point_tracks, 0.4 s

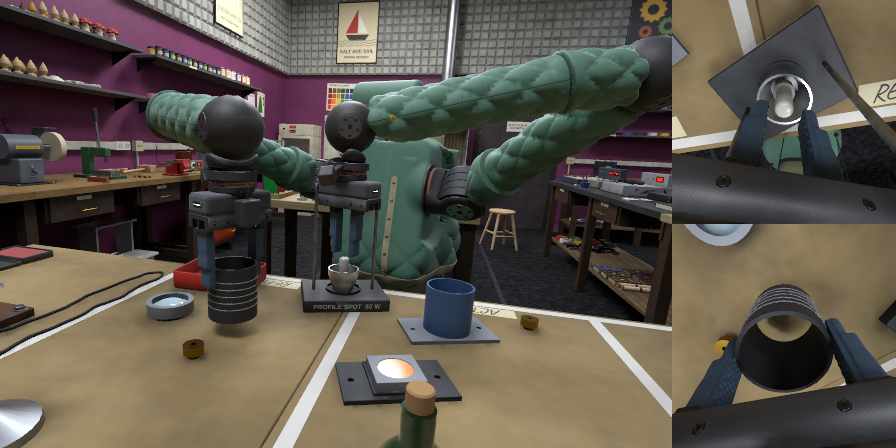R -153 72 592, -4 98 20, 62 -13 78, 72. L 16 42 717, -4 98 19, -78 -15 60, 28. Base. Camera 280, 4 -98 -19
0: (231.1, 190.9, 0.568)
1: (204.7, 278.8, 0.556)
2: (255.4, 265.1, 0.628)
10: (347.3, 179.2, 0.694)
11: (333.6, 243.7, 0.731)
12: (355.1, 248.8, 0.702)
base: (0.000, 0.000, 0.000)

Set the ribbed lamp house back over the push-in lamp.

0: (244.5, 122.5, 0.563)
1: (221.2, 209.5, 0.555)
2: (265.4, 204.1, 0.618)
10: (355.8, 121.4, 0.669)
11: (332.8, 190.0, 0.720)
12: (372.7, 195.7, 0.664)
